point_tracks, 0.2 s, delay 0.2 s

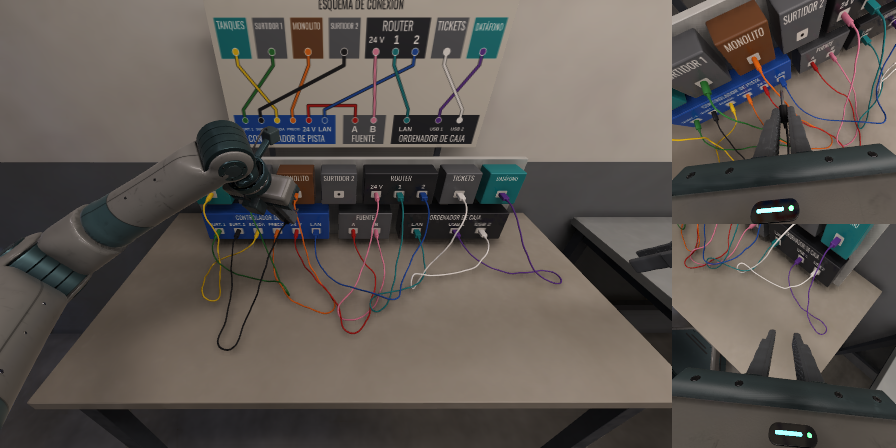R 551 64 499, -33 39 86, 82 -33 47, 30. L -112 -17 652, 20 34 92, 94 20 -28, 13. Base. Head 0 36. Camera 589, 0 -81 -59
0: (753.5, 235.6, 0.395)
1: (640.1, 264.6, 0.487)
2: (648.7, 253.7, 0.510)
10: (265.1, 192.7, 0.542)
11: (293.4, 216.9, 0.647)
12: (280.6, 214.2, 0.657)
base: (0.000, 0.000, 0.000)
head: (-0.002, 0.628)

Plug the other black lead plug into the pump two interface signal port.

0: (753.8, 235.7, 0.395)
1: (640.3, 264.7, 0.487)
2: (648.8, 253.7, 0.510)
10: (329.3, 182.5, 0.593)
11: (334.9, 204.4, 0.707)
12: (327.0, 204.3, 0.707)
